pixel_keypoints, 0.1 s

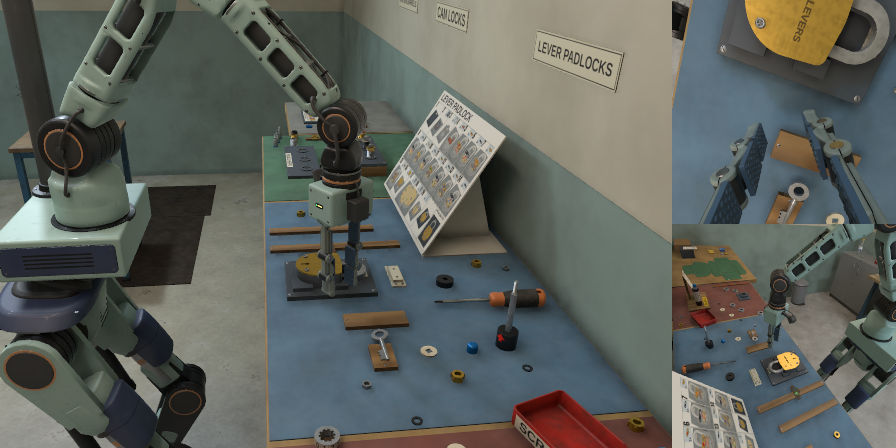R 7 96 1017, -1 90 43, 74 -28 61, 40. Base. Camera 590, 1 -90 -43

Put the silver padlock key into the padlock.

R510492487503598481515573495 B500500500
